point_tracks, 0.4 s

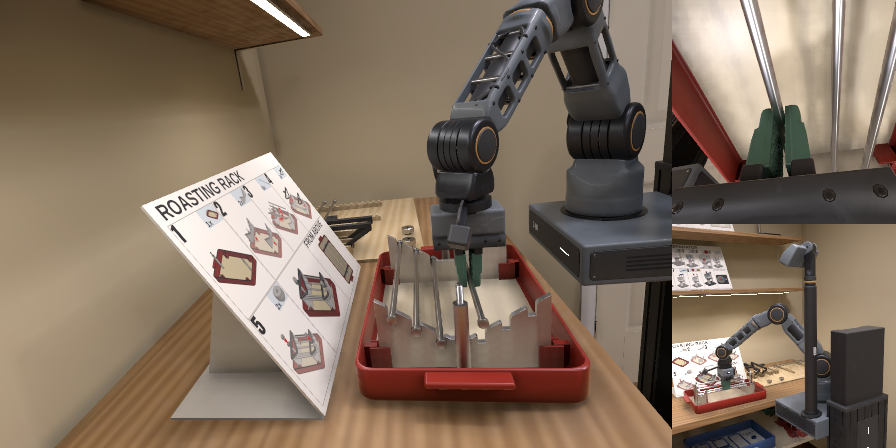R 194 74 587, 13 95 28, -97 8 21, 7. Base. Camera 332, -14 -95 -28
0: (463.6, 194.1, 0.554)
1: (476.9, 272.8, 0.585)
2: (457.7, 273.7, 0.590)
base: (0.000, 0.000, 0.000)

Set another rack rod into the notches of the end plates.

0: (462.6, 204.2, 0.559)
1: (474.1, 281.5, 0.591)
2: (460.0, 282.2, 0.595)
